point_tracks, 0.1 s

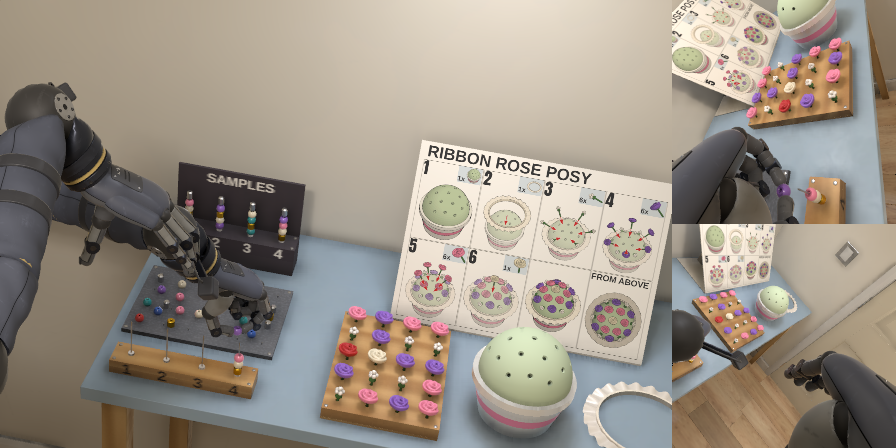R -237 38 1337, -11 82 56, 98 -1 21, 96, tips 15 -12 123, 21 106 124, 4 106 125, -13 107 122, -28 104 102. L -147 163 1653, -12 82 56, -90 15 -42, 3, tips 17 -33 106, 18 -58 108, 7 -44 69, -10 -41 61, -21 -40 55. Camera 1162, 11 -82 -56
0: (137.6, 169.4, 1.270)
1: (86.5, 255.5, 1.325)
2: (185.2, 254.3, 1.349)
3: (0.015, -0.012, 0.123)
4: (0.021, 0.106, 0.124)
5: (0.004, 0.106, 0.125)
6: (-0.013, 0.107, 0.122)
7: (-0.028, 0.104, 0.102)
10: (241.5, 268.6, 1.587)
11: (228.5, 335.2, 1.649)
12: (242.8, 332.2, 1.658)
13: (0.017, -0.033, 0.106)
14: (0.018, -0.058, 0.108)
15: (0.007, -0.044, 0.069)
16: (-0.010, -0.041, 0.061)
17: (-0.021, -0.040, 0.055)

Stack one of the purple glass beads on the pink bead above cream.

0: (137.4, 169.0, 1.271)
1: (86.4, 255.1, 1.325)
2: (185.0, 253.9, 1.349)
10: (244.4, 273.8, 1.583)
11: (232.5, 340.3, 1.645)
12: (245.2, 337.5, 1.653)
13: (0.017, -0.035, 0.106)
14: (0.018, -0.056, 0.106)
16: (-0.010, -0.041, 0.062)
17: (-0.020, -0.040, 0.056)
